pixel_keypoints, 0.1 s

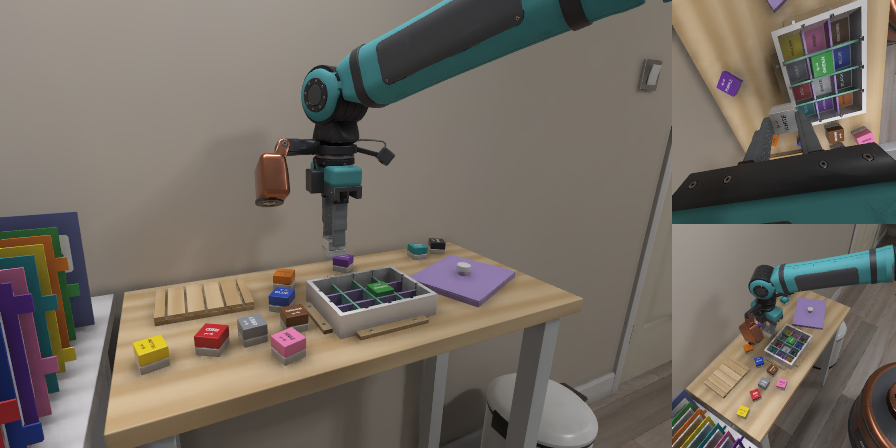R -3 19 644, -1 96 27, 38 26 -89, 32. Camera 294, 1 -96 -27

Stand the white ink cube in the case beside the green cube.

R519422419511529418524541425
